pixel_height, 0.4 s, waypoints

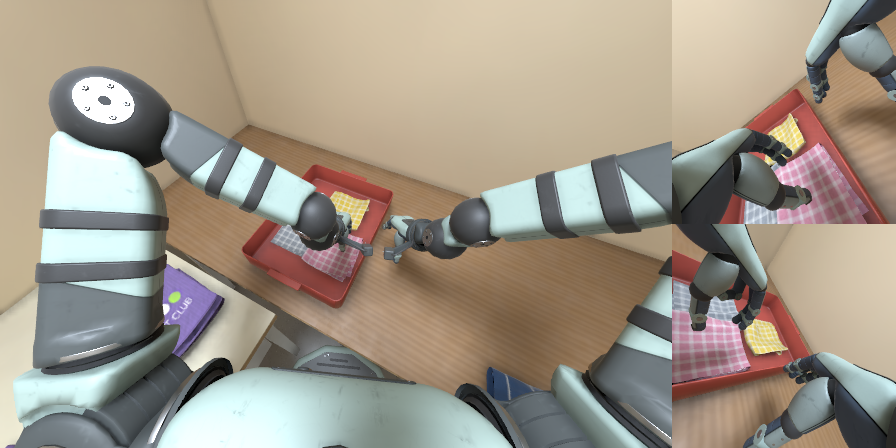R 142 499 290, -12 99 -1, -10 0 99, 81, tips 12 -11 103, 18 88 105, 4 90 105, -10 90 102. L 22 499 300, 12 99 -3, -19 -1 -98, 41, tips 12 -13 106, 20 -68 107, 5 -65 107, -8 -32 63. Base. Head 5 55. Camera 637, 0 82 57, 100 0 0

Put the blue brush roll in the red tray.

R390241138t500501500i500500500m500500500r500500500 L344238138500500500540t500523497i498479497m498475498r497445540 B500500500
